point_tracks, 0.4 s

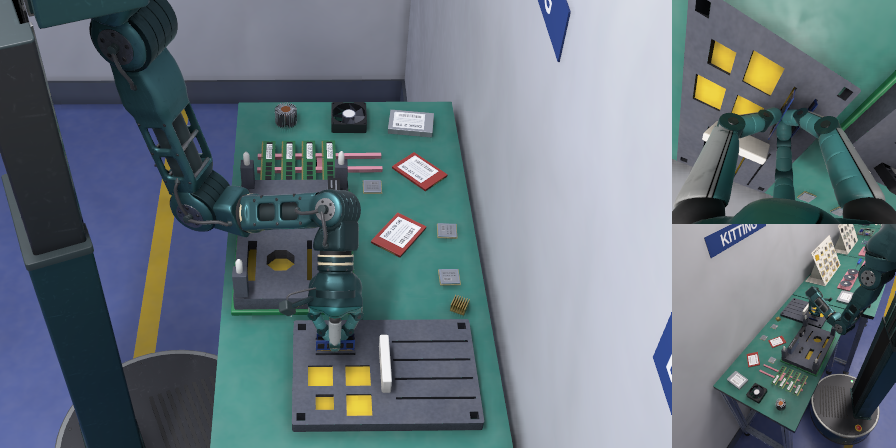R -2 200 1618, -1 77 64, 1 -64 77, 1, tips 0 -12 151, 5 3 151, -7 4 151. Base. Camera 1351, 1 -70 -71
0: (334.3, 288.0, 1.541)
1: (333.9, 342.3, 1.610)
2: (334.0, 333.4, 1.626)
3: (0.000, -0.012, 0.151)
4: (0.005, 0.003, 0.151)
5: (-0.007, 0.004, 0.151)
base: (0.000, 0.000, 0.000)

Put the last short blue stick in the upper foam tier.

0: (334.3, 291.8, 1.547)
1: (334.0, 345.6, 1.617)
2: (334.0, 337.1, 1.632)
3: (0.000, -0.004, 0.148)
4: (-0.005, -0.003, 0.145)
5: (0.004, -0.002, 0.145)
